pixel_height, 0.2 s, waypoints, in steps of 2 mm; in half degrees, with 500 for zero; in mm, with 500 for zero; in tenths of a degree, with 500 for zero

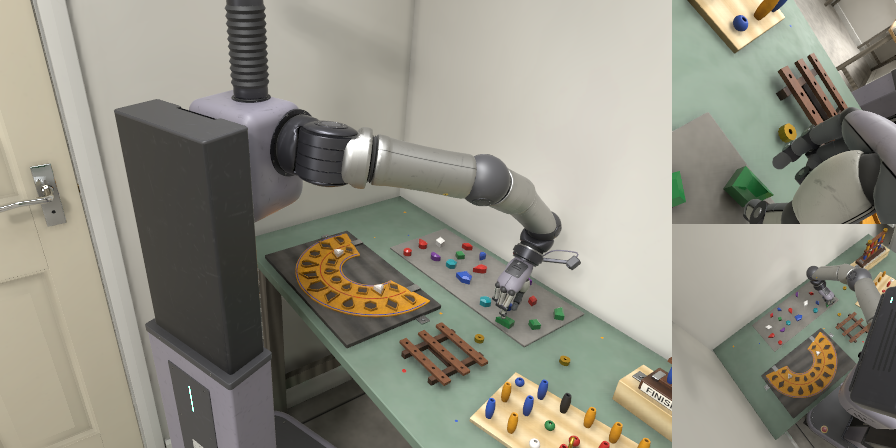R 392 720 909, -1 100 0, -76 0 -65, 18, tips 13 17 104, 13 60 105, 5 37 63, -9 34 55. Base. Camera 1527, 1 49 87, 100 -1 0

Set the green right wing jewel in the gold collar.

R508310402500500500501t500500500i500500500m500500500r500500500 B500500500
